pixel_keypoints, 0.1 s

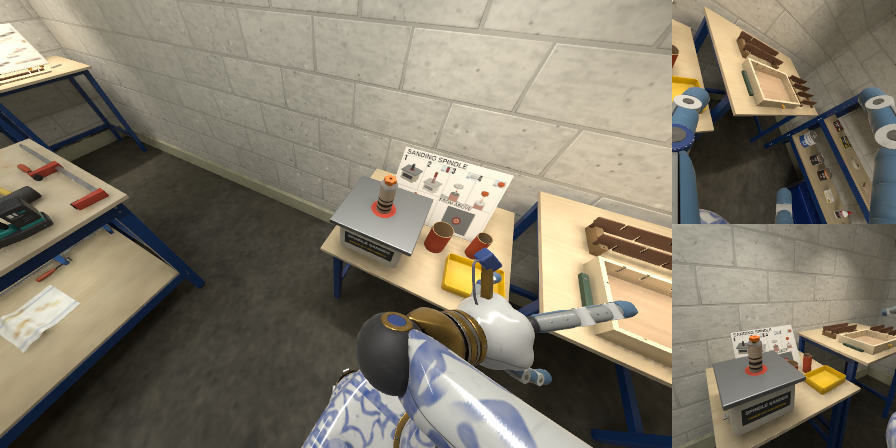R 293 135 318, 94 2 34, 29 52 -81, 142, tips 0 -82 147, 71 41 147, -71 41 147. Base. Camera 809, 0 -63 -78

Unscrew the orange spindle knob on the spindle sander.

hold
